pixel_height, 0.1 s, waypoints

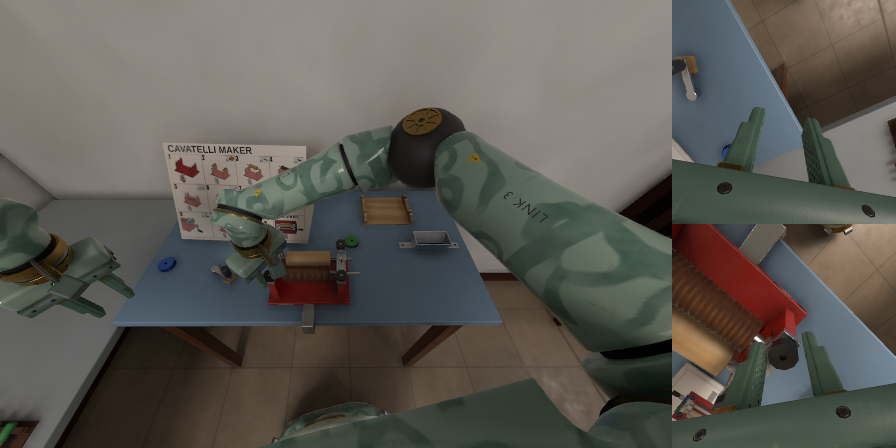R -154 468 259, 1 100 1, -57 1 -82, 34. L -406 395 168, 1 100 1, -66 1 -75, 36. Base. Camera 592, 0 74 67, 100 0 0

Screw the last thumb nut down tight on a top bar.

R269275123500504500466 L111299197 B500500500
